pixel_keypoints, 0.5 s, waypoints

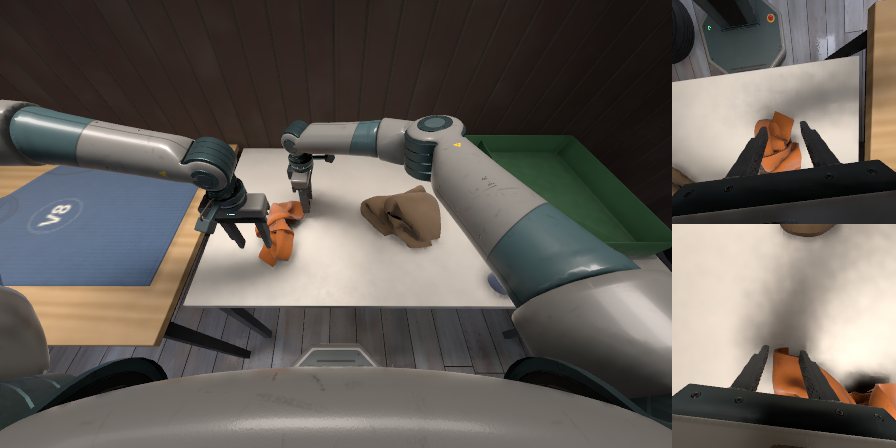R -102 -76 803, 0 58 82, -7 81 -58, 56. L -214 49 592, 0 58 81, -100 1 -1, 60. Base. Head 0 54. Camera 635, 0 -58 -82

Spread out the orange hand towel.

R467433511 L403485500 B500500500
